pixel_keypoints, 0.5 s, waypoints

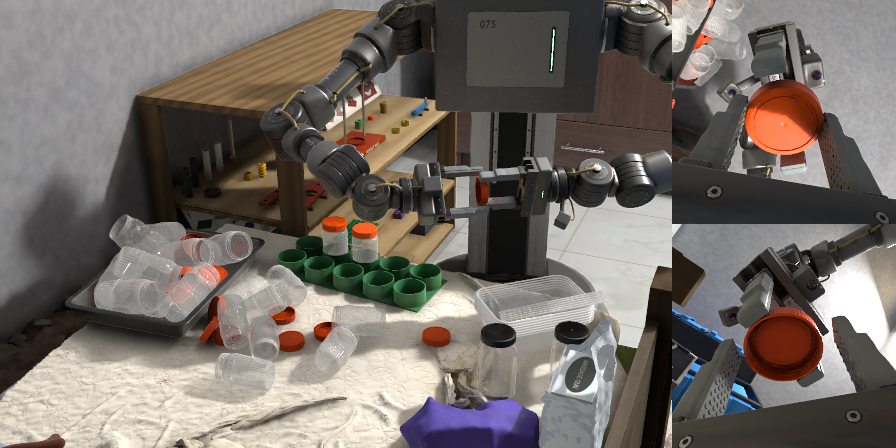R 275 -64 1600, 100 -7 3, -8 -91 40, 72. L 284 -65 1600, -100 7 -3, -3 -75 -66, 55. Base. Camera 923, -5 -90 -44

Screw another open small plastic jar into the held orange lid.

R573456500638482500632418500 L725440501665426503661466498 B500500500
